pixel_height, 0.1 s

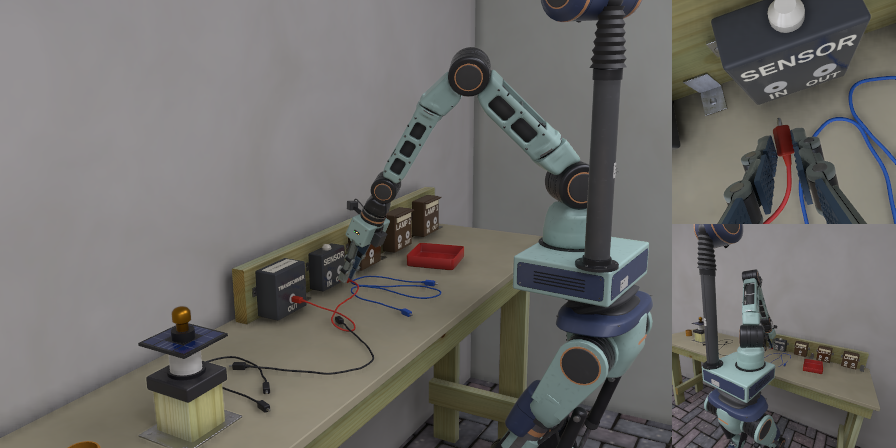R 10 639 1896, -36 89 29, 61 -1 79, 18. Base. Camera 704, -1 26 97, 100 3 0

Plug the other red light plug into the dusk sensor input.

R347272066500493500482 B500500500
